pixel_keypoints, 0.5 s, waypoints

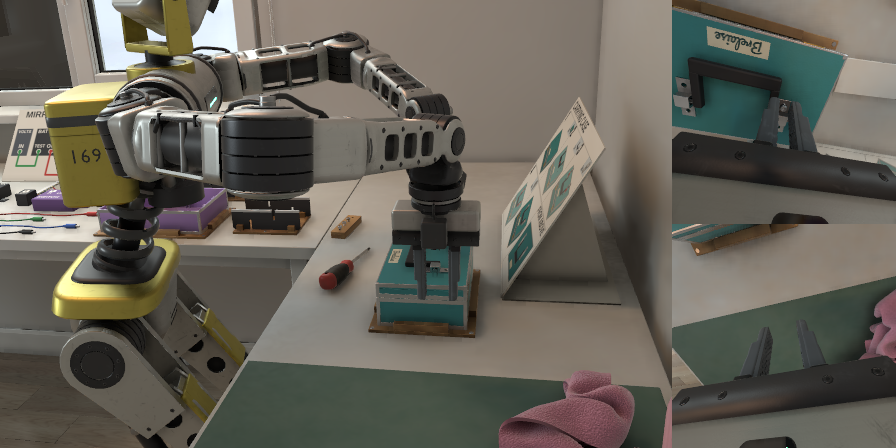R 137 89 957, 6 94 35, 97 2 -23, 30. L 164 14 1237, 6 94 35, 22 -35 91, 13. Base. Camera 552, -6 -94 -34

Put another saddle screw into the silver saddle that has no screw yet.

R600478480583604481621606481 L582393513584485514582496510 B499500500
